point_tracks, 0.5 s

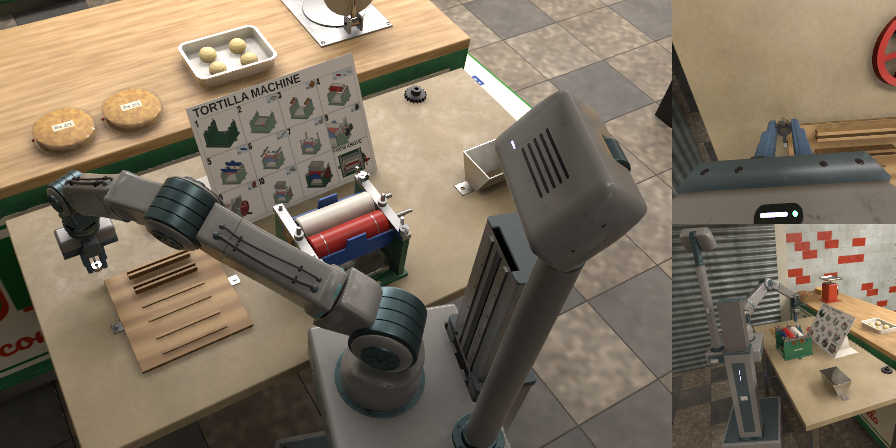R -511 86 1520, -5 65 76, 87 -34 35, 20. Base. Camera 2103, 4 -64 -76
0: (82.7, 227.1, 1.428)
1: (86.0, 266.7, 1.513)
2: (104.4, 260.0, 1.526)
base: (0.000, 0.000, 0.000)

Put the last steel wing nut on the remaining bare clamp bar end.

0: (136.0, 203.4, 1.411)
1: (141.1, 243.3, 1.499)
2: (150.3, 239.9, 1.505)
